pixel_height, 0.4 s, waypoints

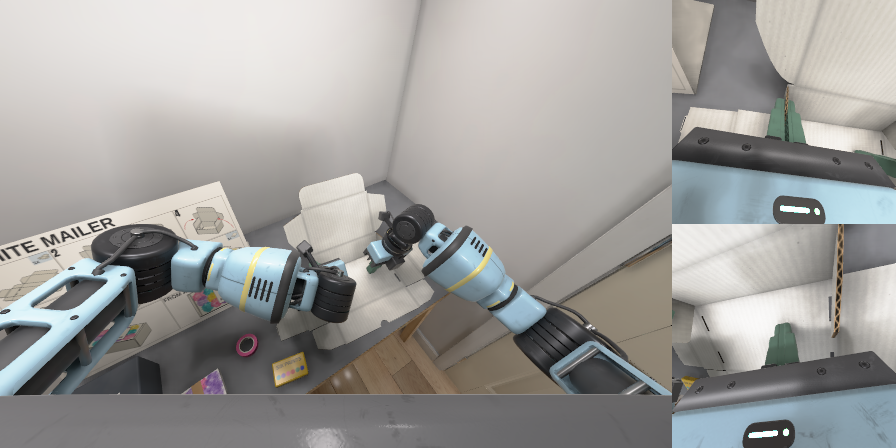R 102 551 341, -32 95 5, 86 26 44, 0. L -57 514 324, -25 66 70, 93 -3 37, 2. Base. Head 0 47. Camera 568, 0 73 68, 100 0 0

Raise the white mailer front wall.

R371269012500500500500 L312263050470499486498 B500500500
